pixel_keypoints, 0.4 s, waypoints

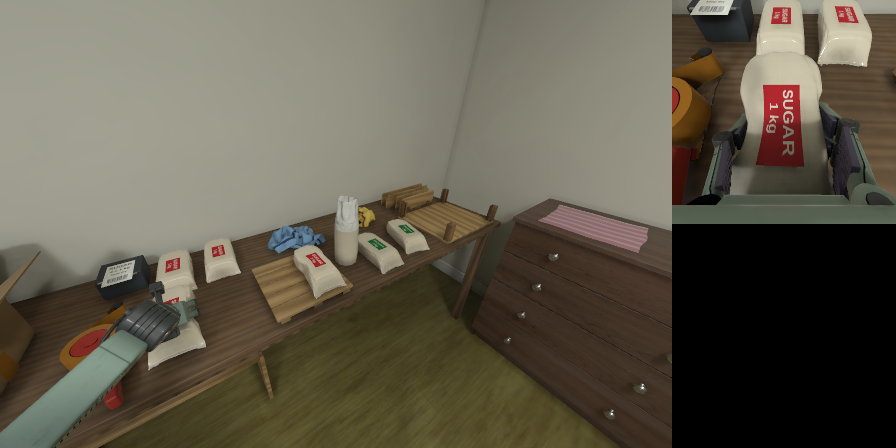R -437 248 640, -40 26 88, 85 -25 47, 75. Base. Camera 595, 0 -88 -48

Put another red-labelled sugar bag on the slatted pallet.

R334627492324633497362613491 B500500500
